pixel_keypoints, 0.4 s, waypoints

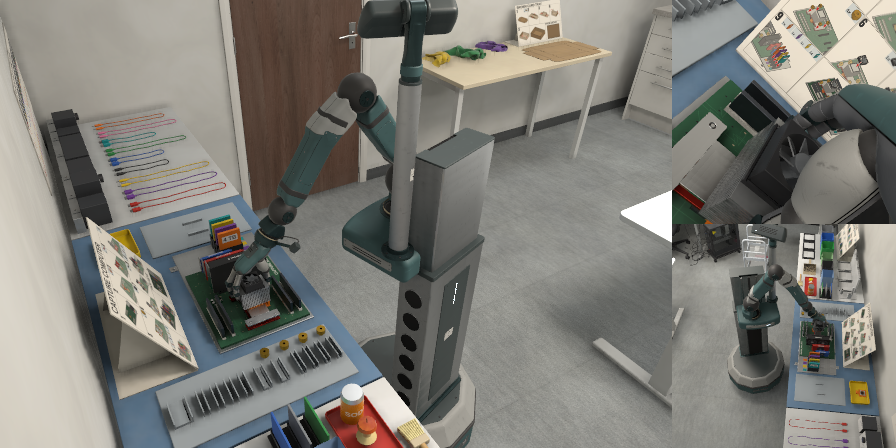R -230 175 1457, 1 82 57, -87 29 -41, 74, tips 15 3 125, 24 92 125, 7 92 125. Base. Camera 1064, -1 -82 -57

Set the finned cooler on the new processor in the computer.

R411546503429590501403605505t502535496i499481500m500483498 B500500500
